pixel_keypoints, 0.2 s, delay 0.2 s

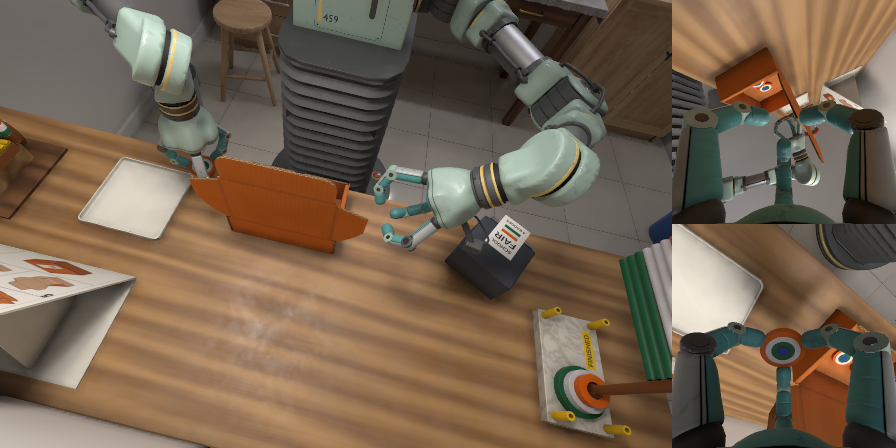R -261 -109 652, -11 49 87, 98 19 2, 44, tips 0 -31 134, 26 14 132, -26 14 132. L 79 -15 543, -78 22 58, -12 86 -49, 38, tips 0 27 132, 23 -13 133, -24 -13 133. Base. Camera 633, 11 -48 -87

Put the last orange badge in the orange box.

R428377502421436503445444501t500507497i489495494m511495495 L619457500546511498547463502t500500500i500500500m500501500 B500500500
